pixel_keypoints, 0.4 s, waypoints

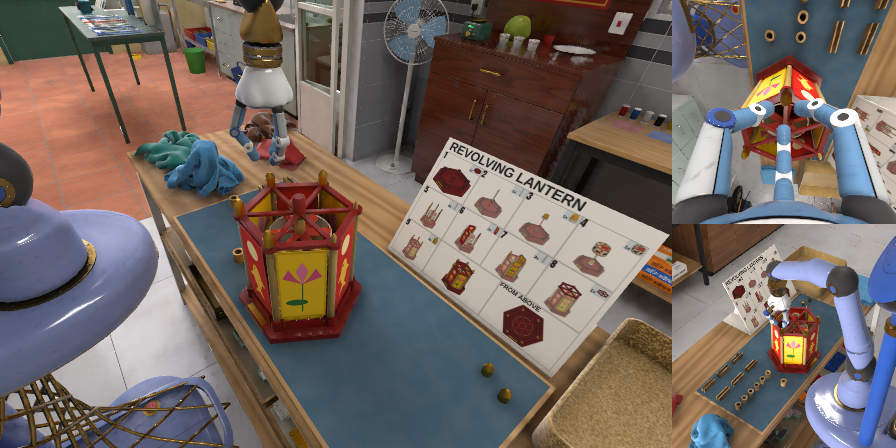R -124 -127 638, -7 82 56, 98 -4 18, 27, tips 0 -22 146, 19 11 146, -19 11 146. Base. Camera 1396, 4 -79 -62

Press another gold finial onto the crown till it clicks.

R428290500t500500500i500500500m500500500 B500486500
